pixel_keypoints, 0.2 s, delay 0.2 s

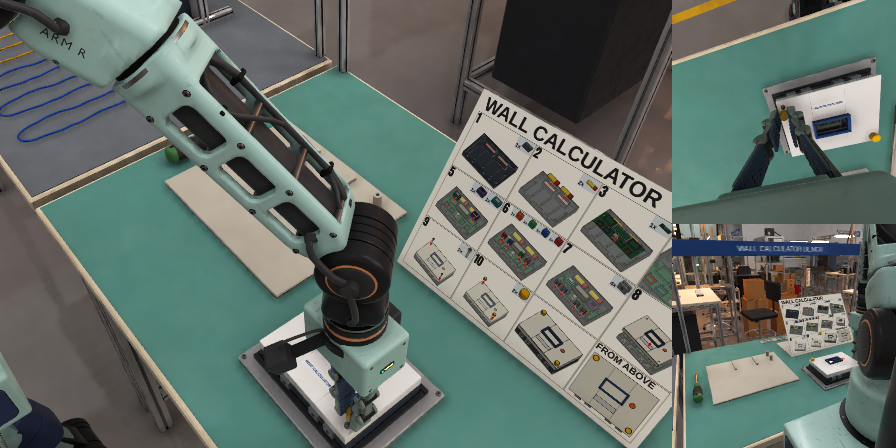R 20 217 753, 1 69 73, -64 -56 53, 14. Base. Camera 790, 0 -68 -73

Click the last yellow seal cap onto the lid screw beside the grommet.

R514697502520789505505765500 B500500500
